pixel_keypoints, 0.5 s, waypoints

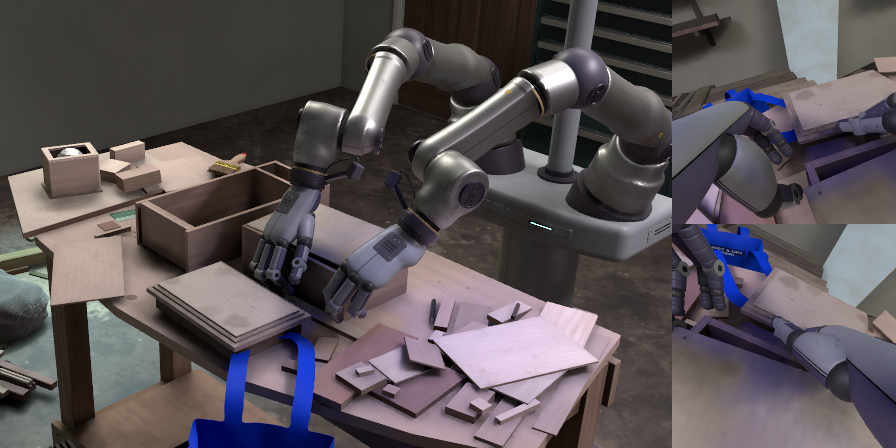R -46 89 1607, 26 88 40, -75 44 -49, 0, tips 71 105 88, 27 98 125, 6 103 133, -16 97 127. L 16 121 1488, -33 72 61, 66 -29 70, 34, tips 16 -26 137, 25 -77 137, 5 -77 137, -12 -48 125. Camera 790, 4 -90 -42

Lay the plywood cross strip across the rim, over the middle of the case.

R451484500475576500466585500t500500500i500500500m500502501r500500500 L537558508521629509496649507t500500500i500500500m500500500r500499501
